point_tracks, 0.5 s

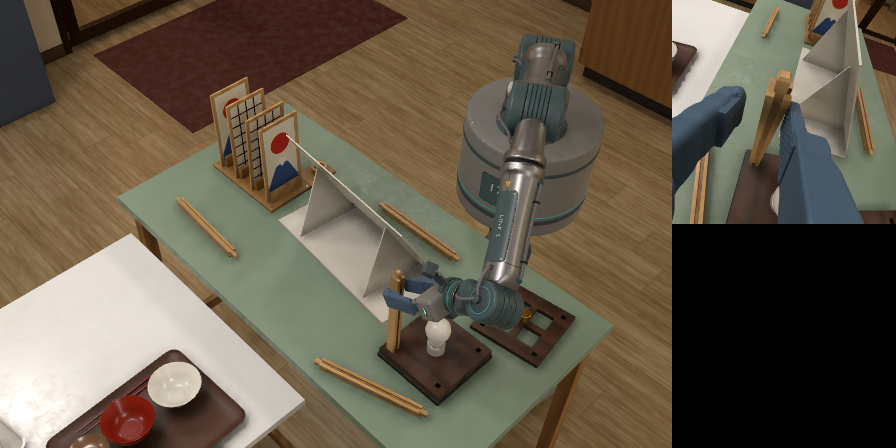R 140 123 1589, -55 -7 83, 75 -48 45, 37. Base. Camera 1467, -1 -70 -71
0: (444.8, 293.4, 1.489)
1: (394.8, 292.0, 1.577)
2: (415.0, 277.4, 1.602)
base: (0.000, 0.000, 0.000)

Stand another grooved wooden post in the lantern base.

0: (453.1, 287.7, 1.465)
1: (401.9, 286.7, 1.553)
2: (422.3, 271.9, 1.578)
